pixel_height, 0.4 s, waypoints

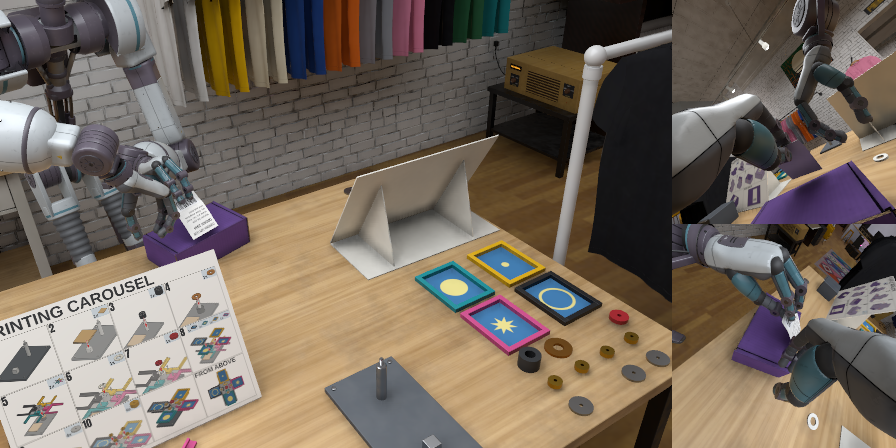R -476 759 1248, -13 99 -11, 76 17 62, 30, tips 21 33 153, 30 83 154, 6 83 154. L -419 739 1364, 64 54 -55, -41 84 35, 0, tips 22 -50 153, 30 -65 155, 6 -69 154. Base. Camera 907, -2 52 85, 100 4 0

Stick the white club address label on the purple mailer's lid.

R155226145500501500499t500500500i500501500m500500500 L178200153t502490497i499508497m500504498
